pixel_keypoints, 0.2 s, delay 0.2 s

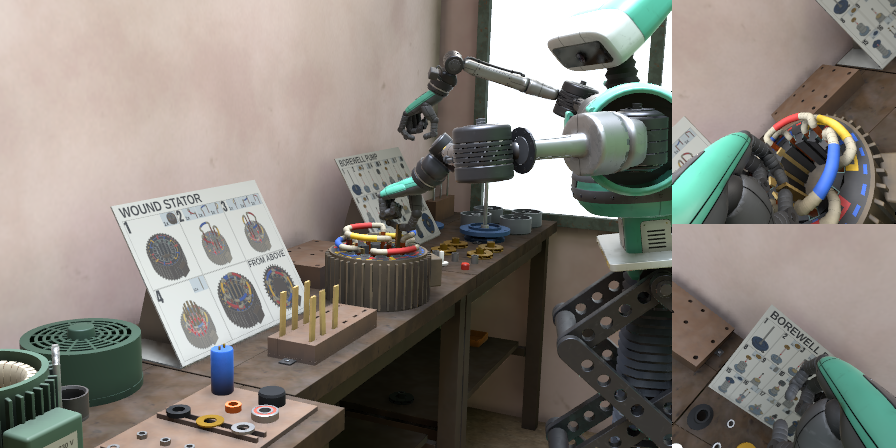R 222 -218 2183, 10 99 13, -88 3 47, 12, tips 18 28 107, 17 67 107, 7 43 74, -10 40 65, -22 39 59. L 130 16 1771, -13 96 25, 77 25 -58, 0, tips 17 -35 106, 19 -52 108, 6 -45 64, -10 -42 57, -21 -41 52. Base. Camera 1250, 1 -98 -18

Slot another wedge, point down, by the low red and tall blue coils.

R578308500589375499576377501t500500500i500500500m500500500r500500500l500500500 L567429500565512499553507502t500506500i499490500m500502504r500500502l500500501
